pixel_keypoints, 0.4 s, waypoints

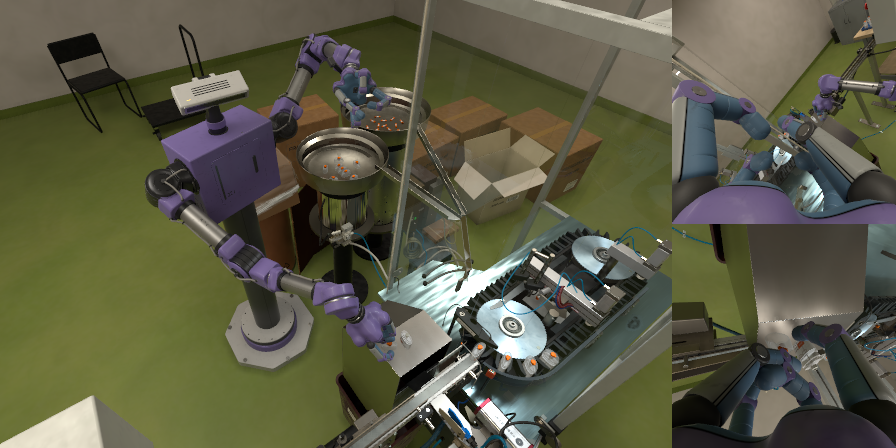R 161 361 1139, 57 60 55, 82 -39 -42, 0, tips 0 20 153, 29 0 181, 0 -22 109, -32 0 179. L 76 -323 1099, 14 82 -55, -99 7 -15, 15, tips 0 0 179, 34 0 132, 0 -34 132, -34 0 132. Camera 1089, -2 -71 -71

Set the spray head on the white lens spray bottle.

R532656488549678498553674501t500505494i500500499m500498500r500500500 L518296499521335501529335500t500499500i500500500m500500501r500500500
